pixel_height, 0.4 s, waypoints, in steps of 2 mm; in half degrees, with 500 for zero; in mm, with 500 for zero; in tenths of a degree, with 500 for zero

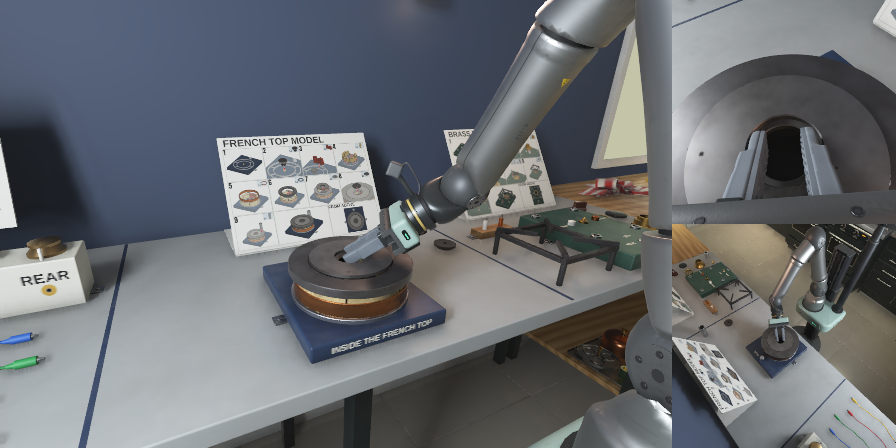R 31 271 590, -81 58 8, 9 0 100, 25. Base. Camera 1236, 0 34 94, 100 -1 0

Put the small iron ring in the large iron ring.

R351255479500500501511 B500500500
